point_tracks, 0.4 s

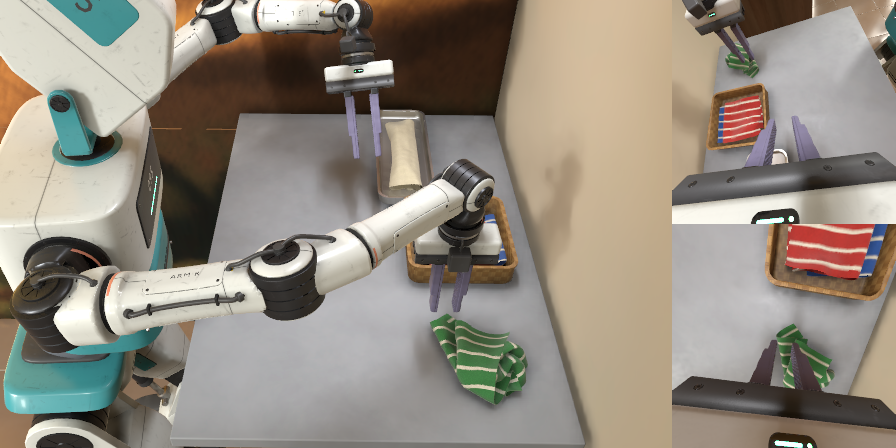R 186 134 1117, -1 73 68, 100 1 1, 27. L 61 -141 1271, 11 99 12, -99 10 9, 30. Base. Camera 938, 0 -73 -68
0: (453.4, 252.1, 1.035)
1: (430.4, 301.5, 1.117)
2: (457.9, 301.6, 1.117)
10: (359.9, 87.9, 1.257)
11: (353.4, 151.8, 1.273)
12: (379.1, 149.0, 1.269)
base: (0.000, 0.000, 0.000)

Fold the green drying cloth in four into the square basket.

0: (456.1, 250.6, 1.060)
1: (433.6, 299.1, 1.141)
2: (460.5, 299.2, 1.141)
10: (341.4, 82.1, 1.277)
11: (329.4, 144.1, 1.279)
12: (356.5, 143.3, 1.278)
